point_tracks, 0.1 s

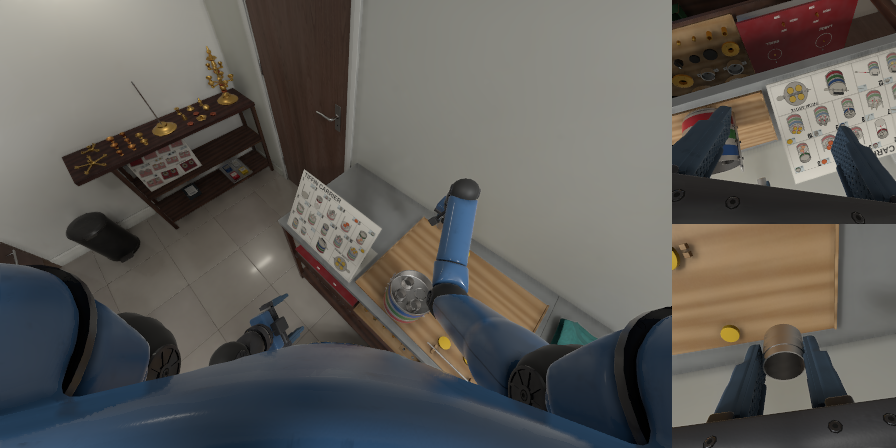R 409 -6 854, 17 39 90, -68 -61 40, 36. L -134 264 664, 36 -7 93, -47 -88 12, 94. Base. Camera 940, 0 -55 -84
0: (452.7, 206.8, 0.745)
1: (449.9, 226.0, 0.842)
2: (436.9, 216.9, 0.865)
10: (262.5, 334.5, 0.552)
11: (280.9, 295.2, 0.670)
12: (298.1, 331.0, 0.657)
base: (0.000, 0.000, 0.000)

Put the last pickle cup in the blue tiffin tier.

0: (448.8, 218.5, 0.724)
1: (445.7, 237.4, 0.819)
2: (435.7, 228.5, 0.840)
10: (262.6, 334.5, 0.552)
11: (280.9, 295.2, 0.670)
12: (298.2, 331.0, 0.657)
